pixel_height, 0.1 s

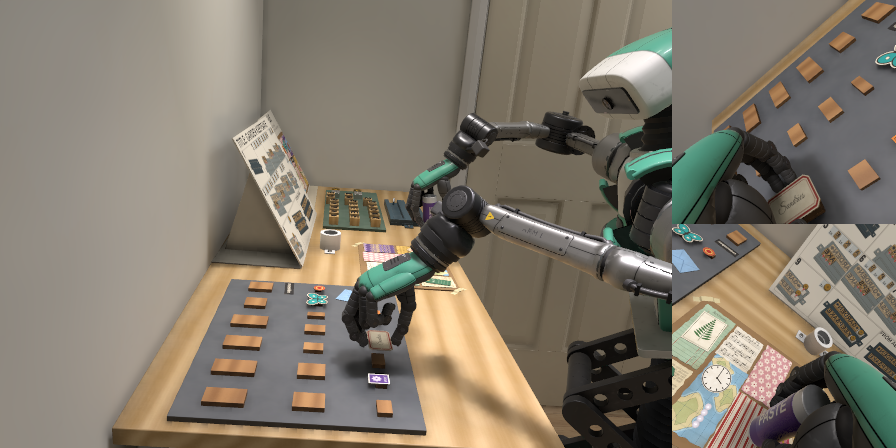R 229 344 1233, 8 100 -2, -100 8 0, 24, tips 15 25 125, 24 65 125, 6 64 125, -10 43 56, -22 42 51. L 85 386 755, 0 100 -2, 100 0 0, 32, tips 15 -21 125, 24 -69 126, 6 -68 126, -10 -40 64, -21 -39 58. Base. Camera 440, 2 28 96, 100 -6 0

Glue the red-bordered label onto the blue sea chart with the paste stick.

R427218097500500500485t501510498i499494499m500497499r500500501l500500500 L378331056500500500499t500499500i500500500m500501500r500500500l499500501
